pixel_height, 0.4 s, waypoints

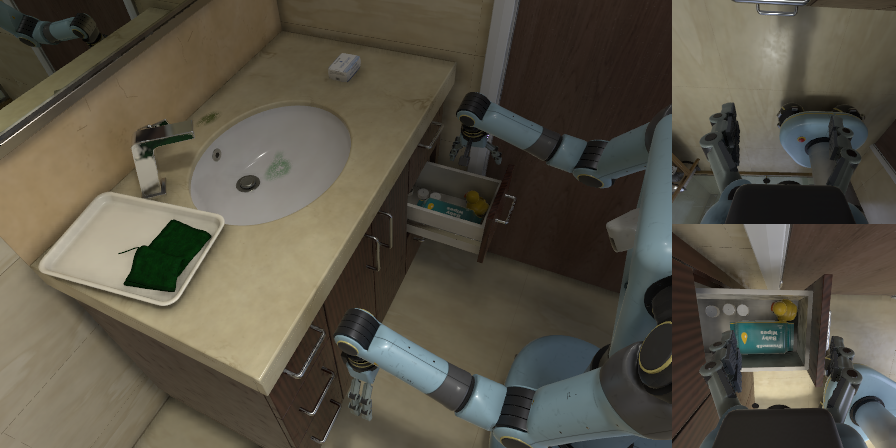R 321 975 1059, 20 95 25, 91 -8 -41, 104. L -8 1019 409, 11 99 -6, 46 0 89, 104. Camera 1241, -7 76 65, 100 9 0

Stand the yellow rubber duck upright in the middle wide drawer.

done
